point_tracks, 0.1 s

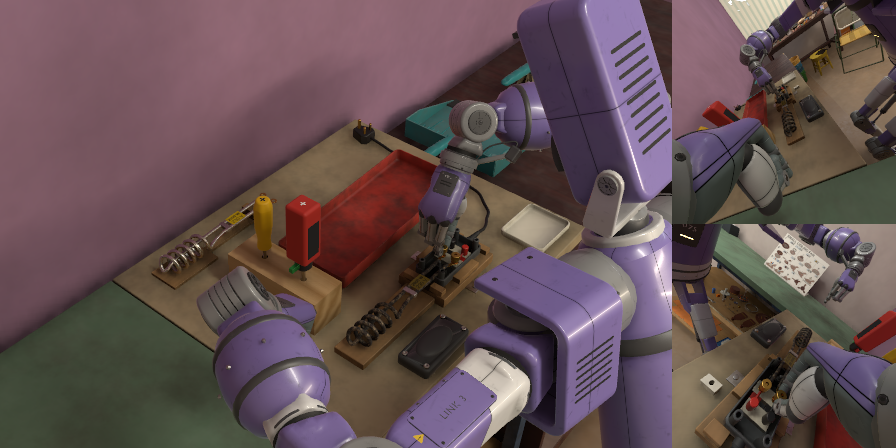R 186 37 1555, -2 77 64, -52 54 -66, 1, tips 16 36 124, 15 60 125, 6 44 71, -10 41 62. L -60 191 1241, -3 77 64, -49 55 -68, 0, tips 21 -44 80, 17 -46 124, 6 -44 75, -10 -40 66. Base. Camera 1926, 2 -77 -64
0: (448.4, 189.7, 1.479)
1: (444.4, 240.9, 1.563)
2: (439.0, 247.7, 1.548)
3: (0.016, 0.036, 0.124)
4: (0.015, 0.060, 0.125)
5: (0.006, 0.044, 0.071)
6: (-0.010, 0.041, 0.062)
10: (291.4, 299.0, 1.165)
11: (288.2, 365.3, 1.234)
12: (295.7, 355.9, 1.248)
13: (0.021, -0.044, 0.080)
14: (0.017, -0.046, 0.124)
15: (0.006, -0.044, 0.075)
16: (-0.010, -0.040, 0.066)
base: (0.000, 0.000, 0.000)

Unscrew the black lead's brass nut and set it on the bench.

0: (449.1, 190.2, 1.478)
1: (442.0, 241.1, 1.562)
2: (442.2, 248.6, 1.547)
3: (0.016, 0.048, 0.120)
4: (0.017, 0.047, 0.120)
5: (0.006, 0.044, 0.068)
6: (-0.010, 0.041, 0.059)
10: (291.3, 299.0, 1.165)
11: (288.3, 365.1, 1.235)
12: (295.7, 355.7, 1.248)
14: (0.017, -0.047, 0.125)
16: (-0.010, -0.040, 0.067)
